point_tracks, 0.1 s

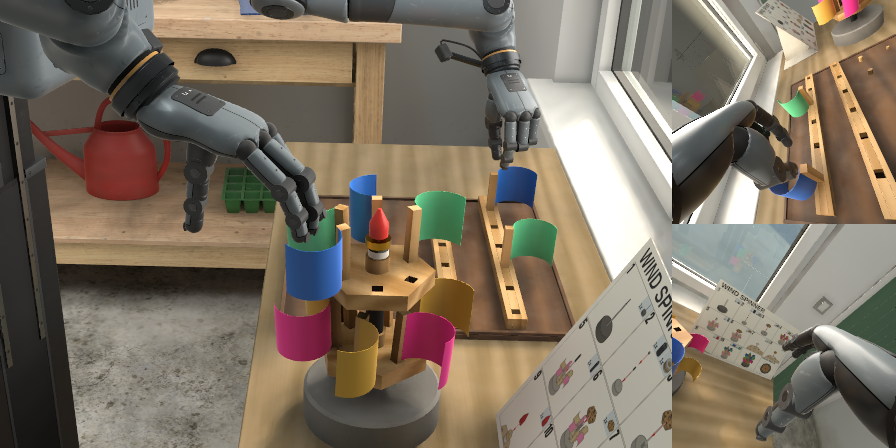R -77 -7 938, 19 90 40, 94 -4 -35, 96, tips 17 -13 122, 29 106 123, 6 107 125, -18 107 121. L 274 -112 1687, -3 92 40, -37 -38 85, 11, tips 17 -27 123, 25 -66 125, 6 -43 75, -13 -40 66. Base. Camera 812, 2 -88 -47
0: (219.1, 90.3, 0.890)
1: (193.5, 218.4, 0.958)
2: (309.1, 212.6, 0.917)
3: (0.017, -0.013, 0.122)
4: (0.029, 0.106, 0.123)
5: (0.006, 0.107, 0.125)
6: (-0.018, 0.107, 0.121)
10: (509.4, 83.6, 1.639)
11: (497.7, 151.7, 1.700)
12: (507.3, 157.8, 1.674)
13: (0.017, -0.027, 0.123)
14: (0.025, -0.066, 0.125)
15: (0.006, -0.043, 0.075)
16: (-0.013, -0.040, 0.066)
base: (0.000, 0.000, 0.000)

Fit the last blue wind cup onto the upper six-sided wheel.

0: (218.7, 90.7, 0.890)
1: (193.0, 218.7, 0.958)
2: (308.7, 213.0, 0.917)
4: (0.029, 0.106, 0.124)
10: (509.9, 83.7, 1.648)
11: (498.5, 151.2, 1.711)
12: (508.0, 157.4, 1.684)
14: (0.026, -0.065, 0.125)
15: (0.006, -0.044, 0.074)
16: (-0.013, -0.041, 0.066)
